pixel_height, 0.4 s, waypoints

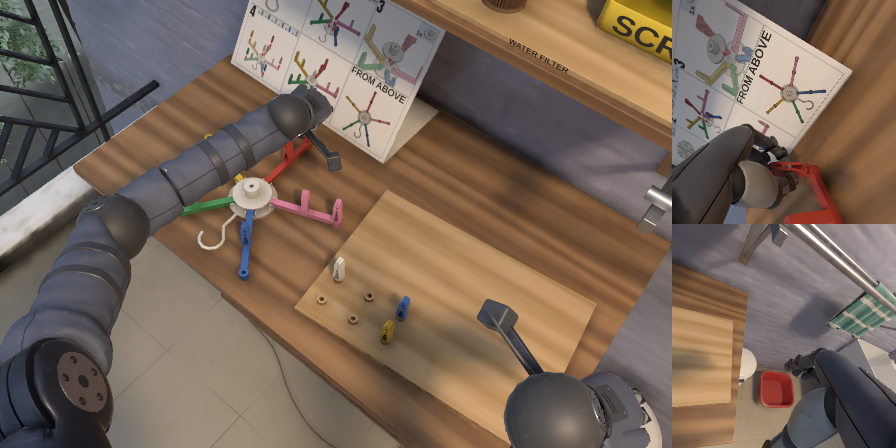R 278 675 200, 0 100 0, 92 0 40, 96, tips 15 -12 123, 21 106 124, 4 106 125, -13 107 122, -28 104 102. L -25 902 818, -29 90 32, -64 7 -77, 0, tips 21 -45 123, 22 -71 127, 6 -36 72, -10 -40 66, -21 -39 60. Camera 957, 4 83 56, 100 -4 0

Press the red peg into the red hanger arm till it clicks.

R565421282 L301131049500501500500t500501500i500508499m500501500r500501501l500500500
